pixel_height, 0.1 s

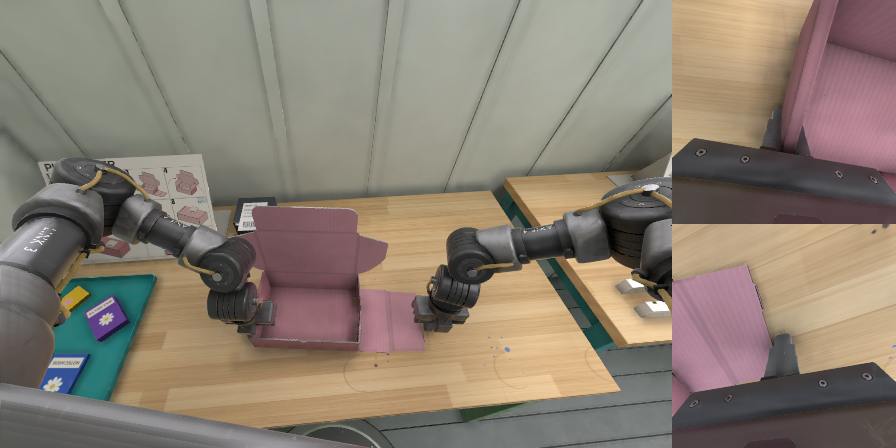R 234 702 264, 0 100 0, 100 0 -3, 0. L -192 697 276, 1 98 21, 100 0 -4, 9. Base. Head 8 49. Camera 714, 0 76 65, 100 0 0

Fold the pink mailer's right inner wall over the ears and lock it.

R427325010500500500500 L259320017500500500491 B500500500
